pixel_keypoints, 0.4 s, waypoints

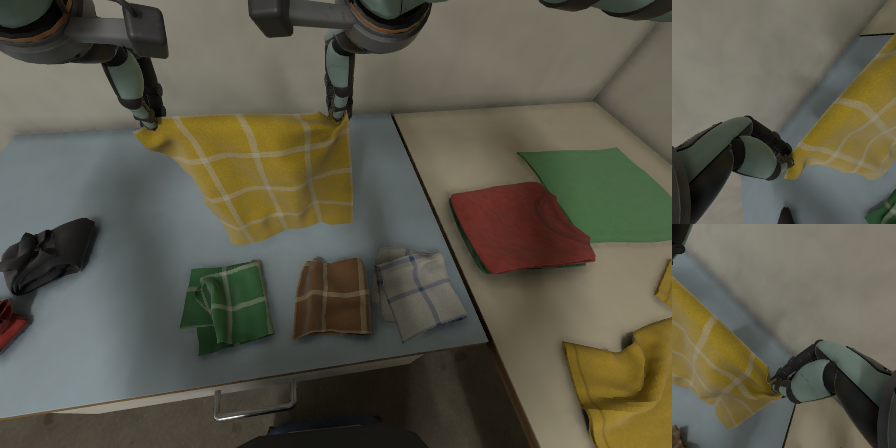R 3 -128 314, -7 58 81, -15 -81 57, 0, tips 14 40 103, 18 45 106, 3 39 103. L -198 -108 295, -13 59 80, 17 81 -57, 0, tips 12 -42 102, 18 -45 105, 5 -45 105. Base. Head -5 38. Camera 566, 3 -58 -82

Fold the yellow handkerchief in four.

R542142531505342507502327507t503526484i497476487m501495496 L291147550316359505318342504t504478486i498521489m499509494 B500500500
